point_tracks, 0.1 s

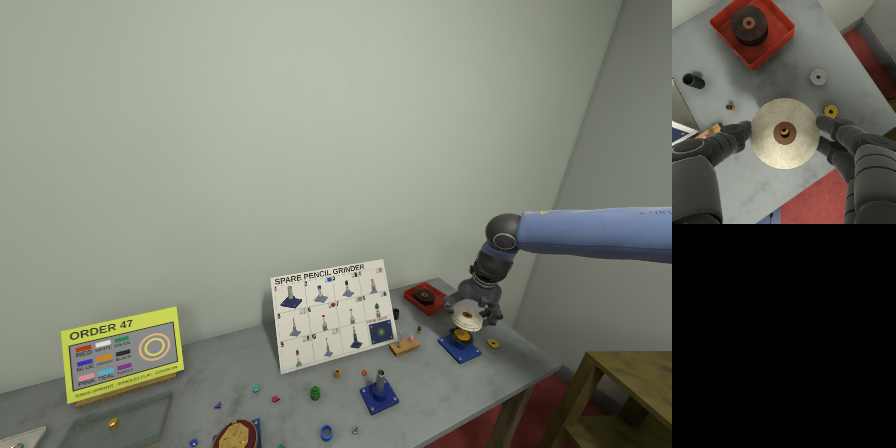R 435 301 757, 9 78 62, 96 9 -25, 78, tips 0 -50 176, 15 50 178, -15 50 178. Base. Camera 700, -1 -94 -35
0: (476.7, 292.3, 0.683)
1: (449.9, 310.9, 0.770)
2: (482.7, 316.4, 0.745)
3: (0.000, -0.050, 0.176)
4: (0.015, 0.050, 0.178)
5: (-0.015, 0.050, 0.178)
base: (0.000, 0.000, 0.000)

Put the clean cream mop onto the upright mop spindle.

0: (476.0, 292.7, 0.685)
1: (451.7, 311.6, 0.770)
2: (479.5, 316.3, 0.749)
3: (0.000, -0.029, 0.173)
4: (0.015, 0.032, 0.176)
5: (-0.015, 0.031, 0.176)
